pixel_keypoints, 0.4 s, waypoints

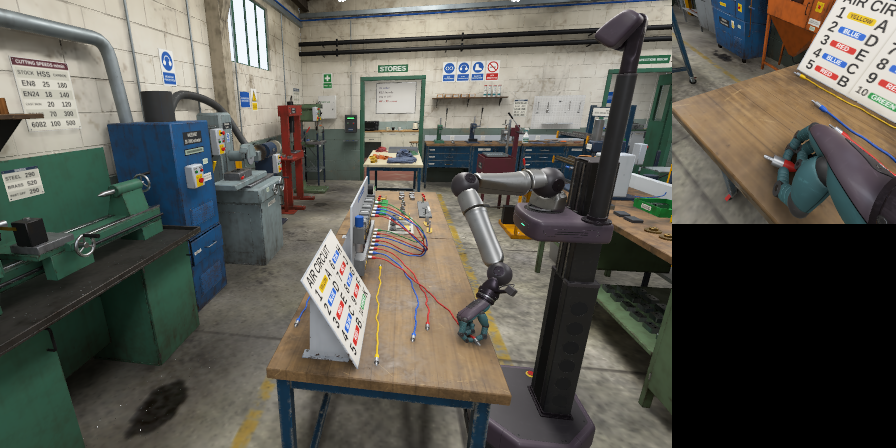R 433 374 1143, 7 100 -3, -99 6 -13, 0, tips 18 35 105, 19 57 107, 6 44 65, -10 40 58, -21 39 53. Base. Camera 709, -2 -95 -31

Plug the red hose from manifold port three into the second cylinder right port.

R632609503637666503634665504t502519489i503482489m500501498r500501498l500501499 B500500500
